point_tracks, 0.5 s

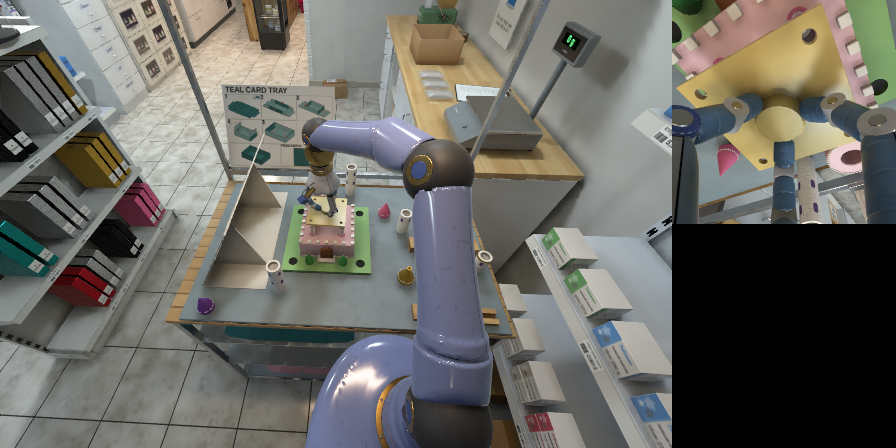R -30 -51 816, 5 61 79, -46 -69 56, 34, tips 0 -27 146, 18 11 144, -23 13 146. Base. Camera 757, 0 -64 -77
0: (321.7, 176.5, 0.722)
1: (329.1, 212.2, 0.801)
2: (321.2, 200.6, 0.832)
3: (0.000, -0.027, 0.146)
4: (0.018, 0.011, 0.144)
5: (-0.023, 0.013, 0.146)
base: (0.000, 0.000, 0.000)

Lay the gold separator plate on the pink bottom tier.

0: (321.8, 180.9, 0.731)
1: (328.5, 213.7, 0.815)
2: (322.5, 205.4, 0.837)
3: (0.000, -0.013, 0.141)
4: (0.009, 0.004, 0.139)
5: (-0.007, -0.001, 0.137)
